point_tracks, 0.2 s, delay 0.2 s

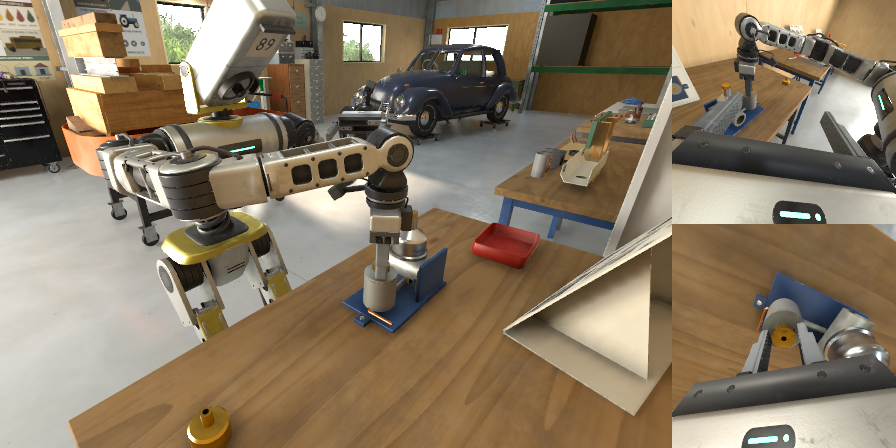R 82 74 623, 0 90 43, 11 -43 90, 37. L 41 -212 835, -27 58 -77, -96 -8 27, 110. Base. Camera 1317, 0 -90 -43
0: (384.4, 202.2, 0.571)
1: (380.6, 272.7, 0.598)
2: (380.5, 255.7, 0.649)
10: (362.2, 118.5, 0.928)
11: (326.5, 135.1, 0.852)
12: (378.8, 136.0, 0.818)
base: (0.000, 0.000, 0.000)

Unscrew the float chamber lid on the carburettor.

0: (384.4, 200.7, 0.571)
1: (370.2, 268.7, 0.605)
2: (390.2, 256.8, 0.641)
10: (362.2, 118.5, 0.928)
11: (326.5, 135.0, 0.852)
12: (378.8, 135.9, 0.818)
